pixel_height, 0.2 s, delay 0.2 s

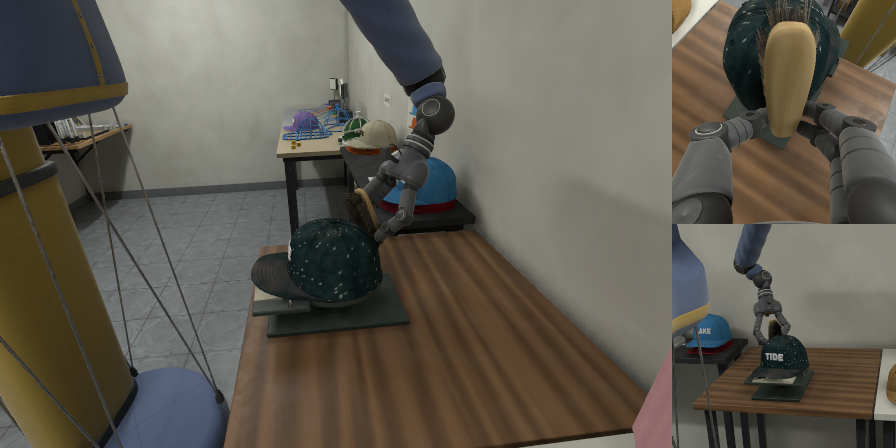R 67 328 673, -50 81 -31, -53 0 85, 31, tips 0 -27 176, 15 26 177, -15 27 178. Base. Camera 469, -1 42 91, 100 3 0

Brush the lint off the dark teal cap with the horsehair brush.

R384240136499560501485t500528489i500476491m500478493 B500500500
